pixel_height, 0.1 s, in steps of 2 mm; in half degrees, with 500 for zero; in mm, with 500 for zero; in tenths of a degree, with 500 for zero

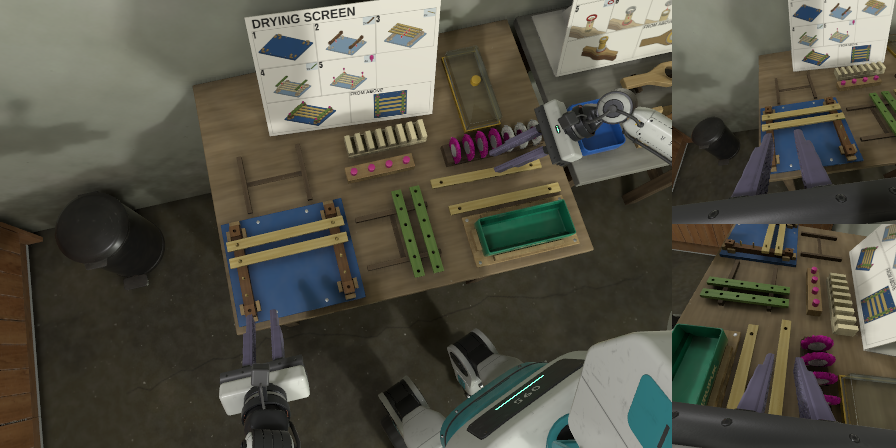R 370 1029 416, -65 75 -12, -19 0 98, 30. L -135 865 42, -16 68 71, 98 0 22, 31. Base. Camera 1921, -1 97 25, 100 1 0

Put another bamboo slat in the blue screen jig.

R497160443 L262321528 B500500500
